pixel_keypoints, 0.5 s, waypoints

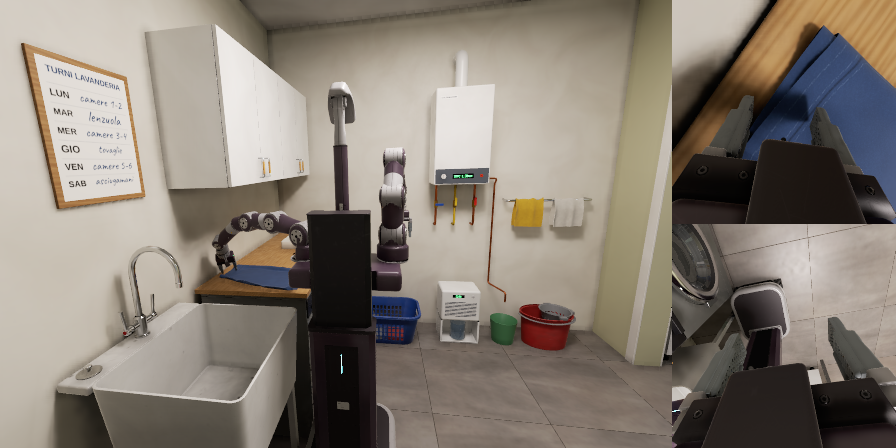R 322 53 1529, 4 98 20, 99 -1 -16, 94. L -620 261 1744, -1 75 67, 95 -20 23, 65. Base. Camera 1484, -3 -98 -19

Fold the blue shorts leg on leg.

R562479500 L388549502400567502385572502 B500500500
